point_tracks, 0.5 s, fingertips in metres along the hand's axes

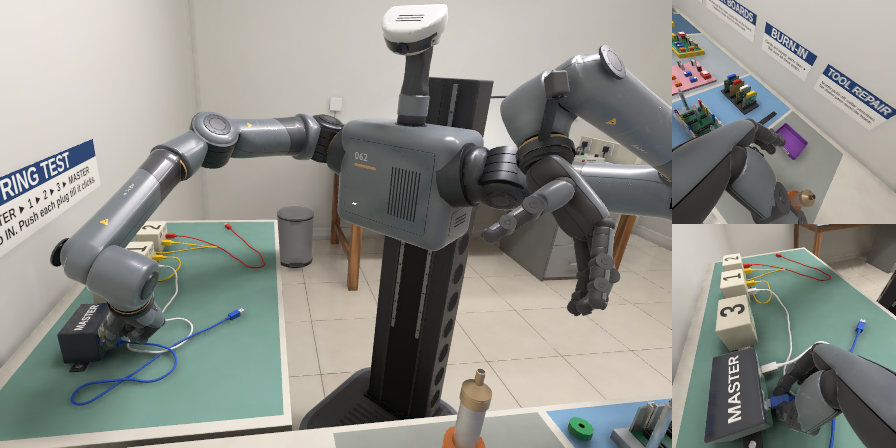R -400 208 714, -65 72 23, 36 3 93, 0, tips 11 39 122, 24 57 125, 6 45 64, -14 43 57. L 222 44 426, -63 73 -26, -78 -58 25, 96, tips 17 13 122, 29 -106 123, 6 -107 125, -18 -107 121. Base. Camera 506, 5 -93 -36
0: (150.0, 292.4, 0.687)
1: (109.0, 339.1, 0.705)
2: (118.8, 336.5, 0.724)
3 thumb: (0.011, 0.039, 0.122)
4 index: (0.024, 0.057, 0.125)
5 middle: (0.006, 0.045, 0.064)
6 ring: (-0.014, 0.043, 0.057)
10: (591.9, 185.6, 0.458)
11: (493.6, 232.5, 0.441)
12: (591.2, 297.6, 0.411)
13 thumb: (0.017, 0.013, 0.122)
14 index: (0.029, -0.106, 0.123)
15 middle: (0.006, -0.107, 0.125)
16 ring: (-0.018, -0.107, 0.121)
base: (0.000, 0.000, 0.000)

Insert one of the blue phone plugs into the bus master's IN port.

0: (143.4, 294.4, 0.687)
1: (102.3, 341.4, 0.704)
2: (111.9, 338.3, 0.723)
3 thumb: (0.021, 0.071, 0.105)
4 index: (0.021, 0.019, 0.102)
6 ring: (-0.013, 0.043, 0.057)
10: (590.4, 186.2, 0.456)
11: (491.7, 233.6, 0.440)
12: (589.7, 298.8, 0.410)
